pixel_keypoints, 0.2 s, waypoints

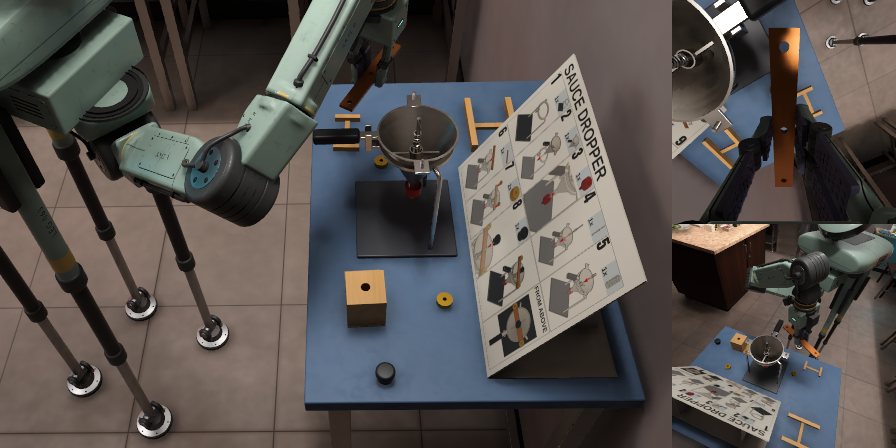R 55 -240 1108, 1 51 86, -88 -41 25, 21. Base. Camera 1859, -3 -61 -79

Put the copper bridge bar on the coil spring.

R550192470557283476535278470 B500500500
